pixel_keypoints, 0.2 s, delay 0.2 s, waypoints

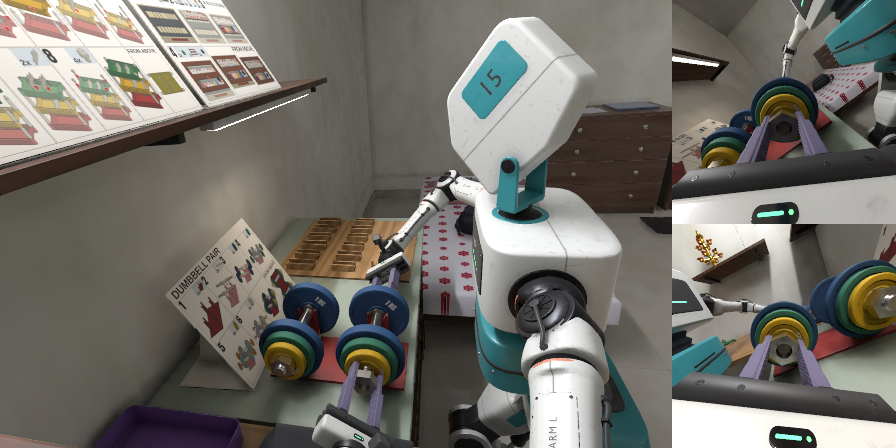R 121 195 1026, -23 41 -88, -76 49 42, 44. L 60 306 780, 22 -40 89, 87 49 1, 44. Base. Camera 695, -10 -91 -40

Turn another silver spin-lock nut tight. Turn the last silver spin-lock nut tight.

R550573502558602501532614503 L518805498546737494511716502 B500500500
